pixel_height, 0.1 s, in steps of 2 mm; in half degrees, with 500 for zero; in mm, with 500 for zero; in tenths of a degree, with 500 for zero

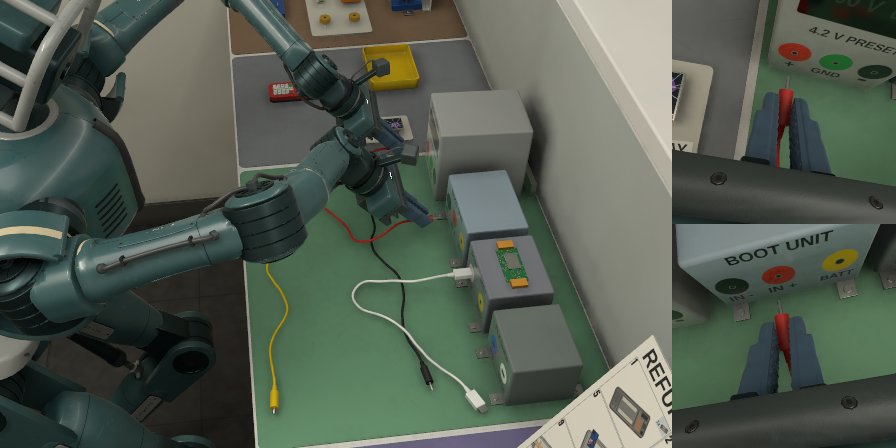R 133 995 1010, 67 74 8, 12 0 -99, 10. L 101 994 1193, 68 74 4, 7 -1 -100, 10. Base. Camera 1849, -1 71 71, 100 1 0

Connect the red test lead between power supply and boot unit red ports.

R421215427500500500490 L397143427500500500490 B500500500
